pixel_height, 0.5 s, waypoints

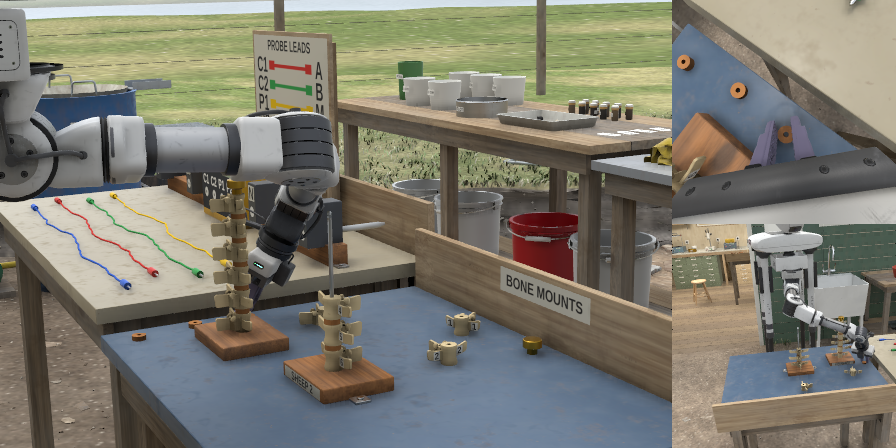R -173 529 1812, -46 88 11, 25 1 97, 20. Base. Camera 546, -1 21 98, 100 3 0

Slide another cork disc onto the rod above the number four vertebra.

R238206196500500500480 B500500500
